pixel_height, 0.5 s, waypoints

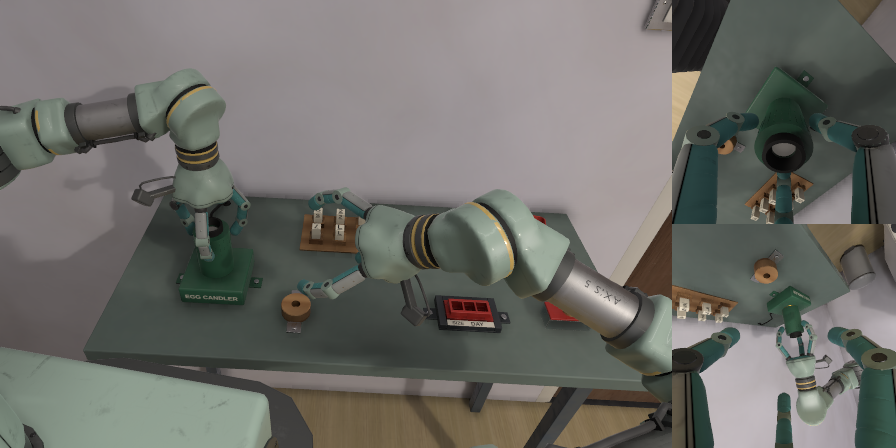R 10 435 464, -65 57 51, -76 -56 -34, 110, tips 0 -63 147, 55 31 147, -54 31 147. L -186 532 588, 0 100 0, -90 0 44, 65, tips 0 40 146, 35 -20 146, -35 -20 146. Camera 641, 3 64 76, 100 -4 0

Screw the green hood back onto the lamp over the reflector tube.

R330248206500500500501t500500500i500500500m500500500 L211235110500379500489t500493500i494503500m505503500
